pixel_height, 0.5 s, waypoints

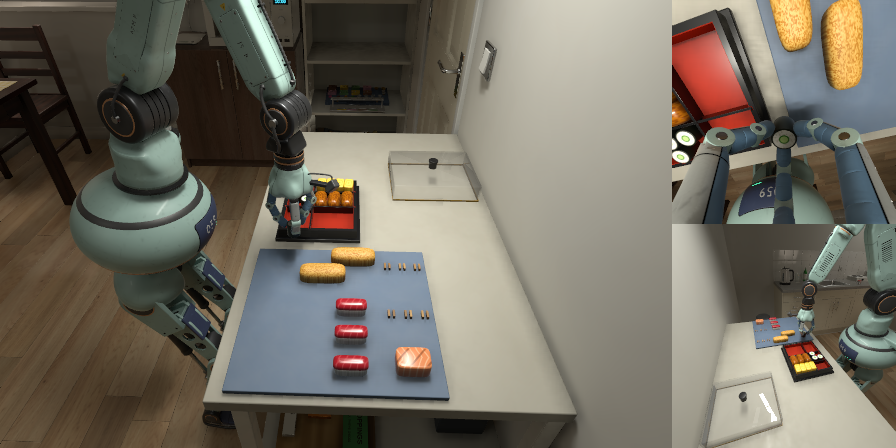R -94 562 718, -1 100 0, -73 -1 -68, 25, tips 0 -20 146, 18 10 145, -18 10 146. Base. Camera 641, 0 62 79, 100 0 0

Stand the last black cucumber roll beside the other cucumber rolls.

R293193085501500500484t500508497i490495496m510495495 B500500500
